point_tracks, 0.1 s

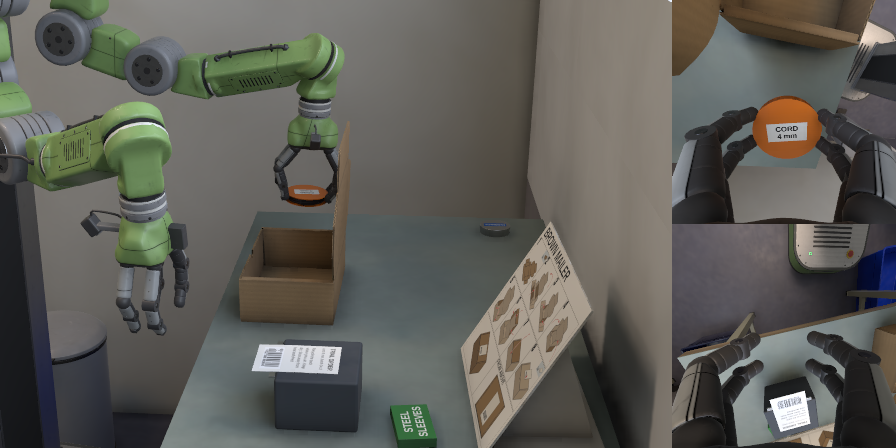R -242 117 1403, 3 88 47, 24 -46 85, 51, tips 18 -34 147, 18 34 146, -18 34 146, -18 -33 146. L -51 -61 1946, -8 93 37, -100 -5 -7, 64, tips 18 44 146, 18 -36 146, -18 -39 146, -18 46 146. Base. Camera 1519, 0 -94 -35
0: (146.1, 231.5, 1.346)
1: (145.7, 323.9, 1.373)
2: (166.0, 295.6, 1.434)
3: (0.018, -0.034, 0.147)
4: (0.018, 0.034, 0.146)
5: (-0.018, 0.034, 0.146)
6: (-0.018, -0.033, 0.146)
10: (312.1, 129.1, 1.901)
11: (285.2, 189.2, 1.943)
12: (330.1, 191.8, 1.949)
13: (0.018, 0.044, 0.146)
14: (0.018, -0.036, 0.146)
15: (-0.018, -0.039, 0.146)
16: (-0.018, 0.046, 0.146)
base: (0.000, 0.000, 0.000)

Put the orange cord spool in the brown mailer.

0: (145.9, 231.3, 1.347)
1: (145.6, 323.8, 1.372)
2: (166.0, 295.4, 1.434)
3: (0.018, -0.034, 0.146)
5: (-0.018, 0.034, 0.147)
6: (-0.018, -0.034, 0.146)
10: (301.6, 132.8, 1.839)
11: (277.6, 194.3, 1.884)
12: (315.8, 197.5, 1.886)
13: (0.018, 0.034, 0.146)
14: (0.018, -0.021, 0.143)
15: (-0.018, -0.022, 0.144)
16: (-0.018, 0.026, 0.144)
